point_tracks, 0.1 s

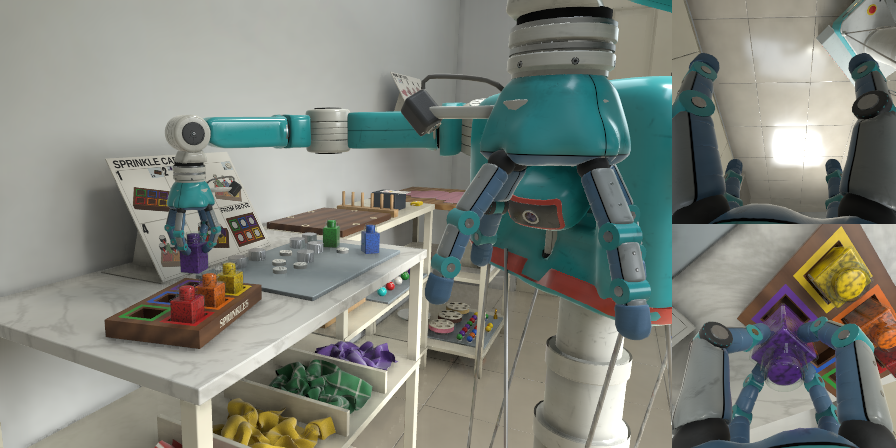R -273 43 985, 0 98 19, -25 18 -95, 35, tips 0 -25 122, 25 0 122, 0 24 122, -24 0 122. L 134 35 334, -1 98 18, -27 -18 95, 126, tips 0 73 123, 73 0 123, 0 -73 123, -73 0 123. Base. Camera 335, 1 -98 -18
0: (189.1, 183.0, 0.963)
1: (199.6, 242.3, 1.012)
2: (184.8, 248.8, 0.959)
3: (0.000, -0.025, 0.122)
4: (0.025, 0.000, 0.122)
5: (0.000, 0.024, 0.122)
6: (-0.024, 0.000, 0.122)
10: (556.4, 87.0, 0.312)
11: (480.3, 251.4, 0.404)
12: (631.7, 316.7, 0.265)
13: (0.000, 0.073, 0.123)
14: (0.073, 0.000, 0.123)
15: (0.000, -0.073, 0.123)
16: (-0.073, 0.000, 0.123)
base: (0.000, 0.000, 0.000)

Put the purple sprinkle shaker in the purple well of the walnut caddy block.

0: (187.4, 183.3, 0.959)
1: (195.7, 243.5, 1.001)
2: (184.6, 248.3, 0.963)
3: (0.000, -0.003, 0.110)
4: (-0.008, 0.000, 0.101)
5: (0.000, -0.008, 0.101)
6: (0.009, 0.000, 0.101)
10: (556.6, 86.9, 0.312)
11: (480.4, 251.2, 0.404)
12: (631.7, 316.6, 0.265)
